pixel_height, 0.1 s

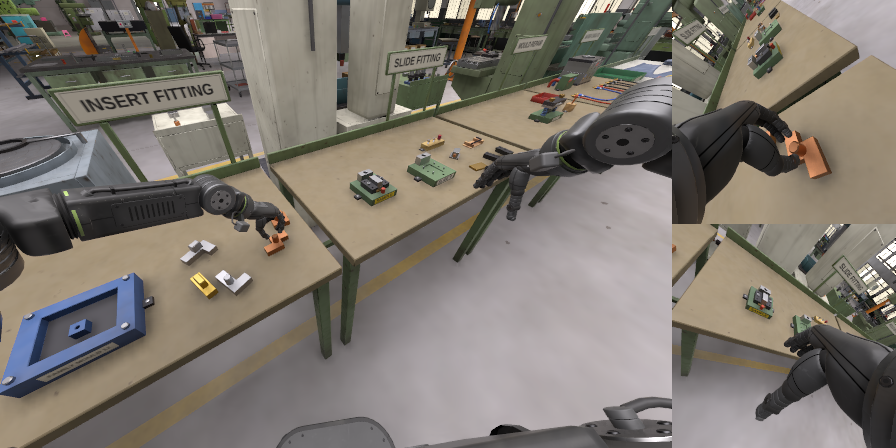R 308 268 347, 0 100 0, -12 0 99, 81, tips 13 -10 103, 18 89 104, 3 90 105, -11 90 102, -24 88 86. L -176 451 431, 0 100 0, -69 0 -73, 25, tips 13 -21 104, 20 -57 105, 5 -59 105, -8 -34 55, -18 -33 50. Base. Camera 507, 0 70 72, 100 0 0

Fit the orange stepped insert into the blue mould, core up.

R493197239500500500500 L273235040500500500494t500497500i500504500m500504500r500500500l500500500 B500500500
